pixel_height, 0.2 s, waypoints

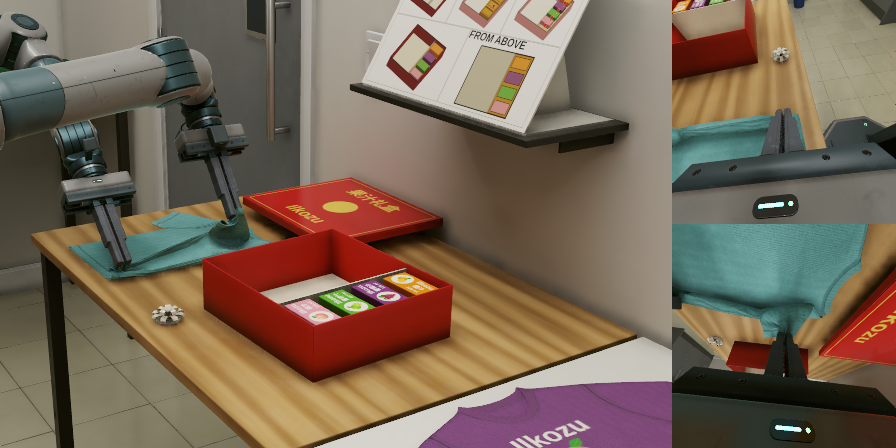R -181 628 1843, 34 79 -52, 84 1 55, 4. L -369 679 1716, 41 67 -62, -83 0 -55, 3. Base. Camera 714, 1 33 94, 100 -2 0

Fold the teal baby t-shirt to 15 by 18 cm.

R230215070496499497501 L121258035500500500501 B500500500
